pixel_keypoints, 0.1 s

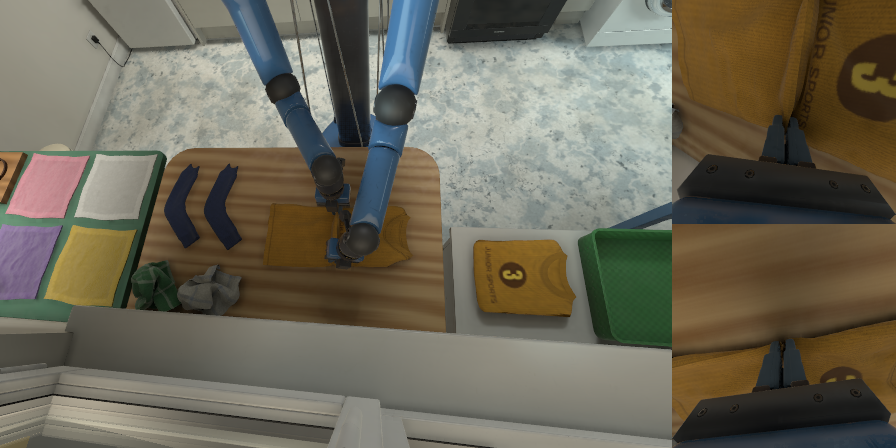R 4 -45 941, 12 39 92, 99 3 -14, 8. L -5 99 886, -29 29 91, 95 16 25, 8. Base. Camera 1028, -12 -32 -94

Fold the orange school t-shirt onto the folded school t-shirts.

R493446492497475492503475493 L510535490503550493491547490 B500500500
